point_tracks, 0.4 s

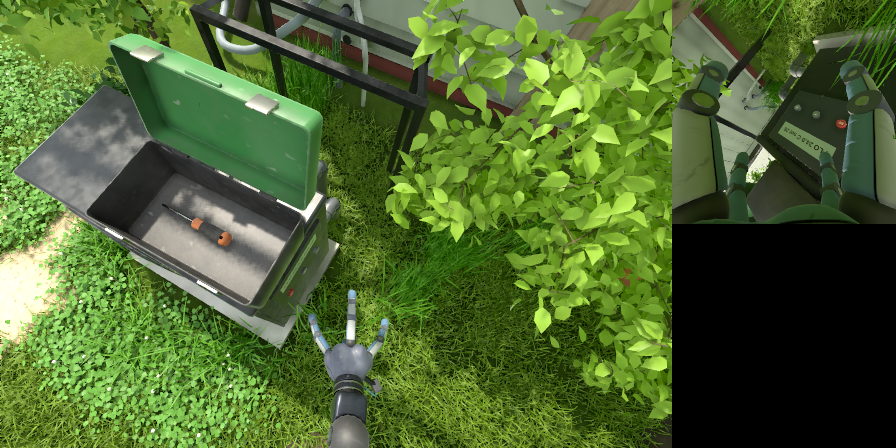R 30 232 757, 4 -55 83, -100 -7 -1, 150, tips 0 -86 146, 86 0 147, 0 86 147, -86 0 147. Base. Camera 1256, 0 -36 -93
0: (347.6, 367.4, 0.658)
1: (383.2, 323.1, 0.758)
2: (312.1, 317.9, 0.757)
3: (0.000, -0.086, 0.146)
4: (0.086, 0.000, 0.147)
5: (0.000, 0.086, 0.147)
6: (-0.086, 0.000, 0.147)
base: (0.000, 0.000, 0.000)

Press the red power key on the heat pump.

done
